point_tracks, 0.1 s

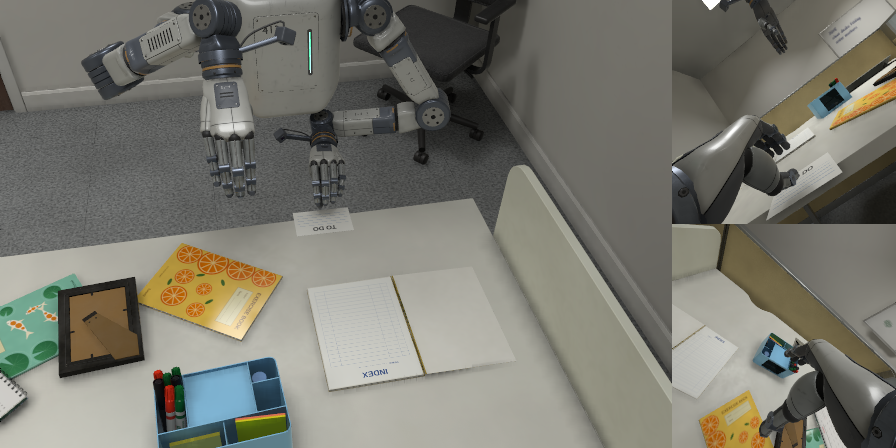R -146 -93 1036, -1 72 69, 19 68 -71, 96, tips 15 -12 123, 21 106 124, 4 106 125, -13 107 122, -28 104 102. L -35 -51 1448, 3 99 -9, -5 10 99, 31, tips 16 -24 124, 21 -70 126, 4 -69 125, -12 -70 122, -28 -72 109. Camera 1760, 1 -73 -69
0: (235.6, 98.7, 0.953)
1: (239.3, 142.1, 1.077)
2: (246.2, 187.3, 0.995)
3: (0.015, -0.012, 0.123)
4: (0.021, 0.106, 0.124)
5: (0.004, 0.106, 0.125)
6: (-0.013, 0.107, 0.122)
7: (-0.028, 0.104, 0.102)
10: (317.3, 146.1, 1.460)
11: (318.8, 201.1, 1.474)
12: (319.3, 198.1, 1.423)
13: (0.016, -0.024, 0.124)
14: (0.021, -0.070, 0.126)
15: (0.004, -0.069, 0.125)
16: (-0.012, -0.070, 0.122)
17: (-0.028, -0.072, 0.109)

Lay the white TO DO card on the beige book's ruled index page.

0: (235.6, 98.8, 0.953)
1: (239.3, 142.2, 1.077)
2: (246.2, 187.4, 0.995)
10: (314.8, 141.5, 1.500)
11: (316.6, 195.2, 1.505)
12: (316.9, 190.5, 1.455)
13: (0.015, -0.024, 0.124)
16: (-0.012, -0.071, 0.122)
